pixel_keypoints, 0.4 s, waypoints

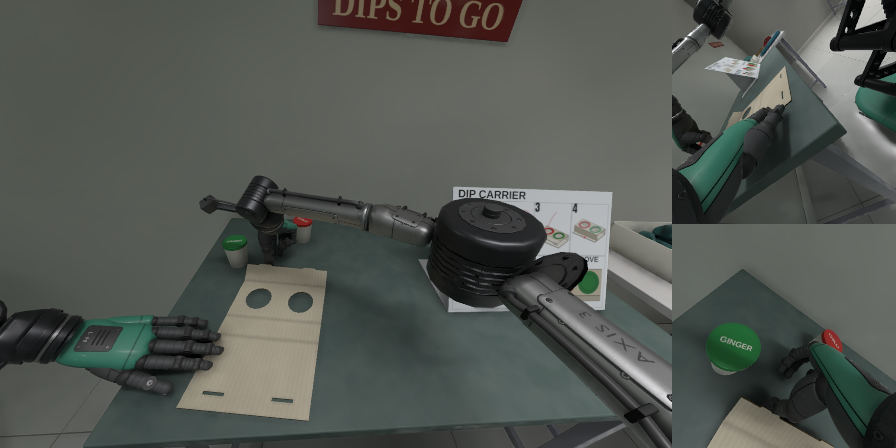R -157 84 566, -7 89 45, 6 -44 89, 37, tips 15 21 125, 24 73 125, 7 73 126, -10 40 66, -22 39 59. L -299 252 383, 12 73 68, -99 17 0, 29, tips 55 -104 75, 27 -143 97, 4 -153 102, -18 -145 97, -40 -123 85. Base. Camera 1170, 6 -85 -53

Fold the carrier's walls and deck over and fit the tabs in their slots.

R434471479428554419438539448t500499500i500500500m500500500r500500500l500500499 L273682521315723513335718516t500500500i500510509m498512511r500500500 B500500500
